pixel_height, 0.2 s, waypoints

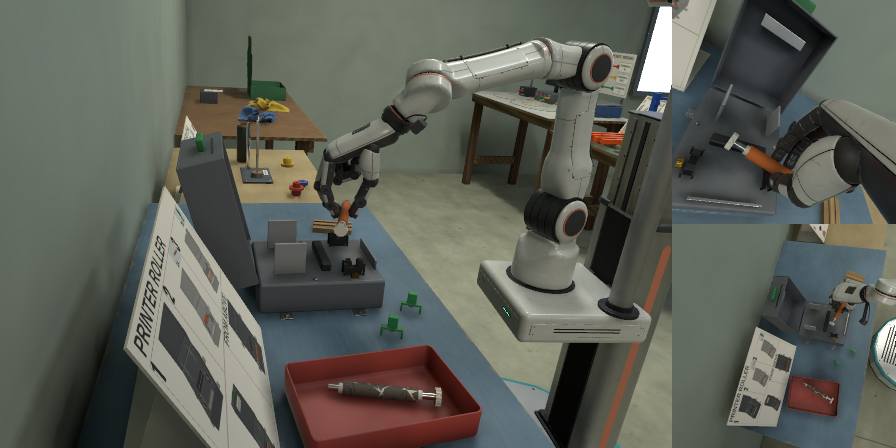R 50 375 1046, 0 100 1, -99 -1 11, 13, tips 21 53 176, 34 87 178, 9 87 177, -14 61 80, -31 59 72. Camera 527, 3 37 93, 100 -7 0

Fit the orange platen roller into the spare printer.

R346212151499481500487t503523492i498487496m499489496r500500500l501500500
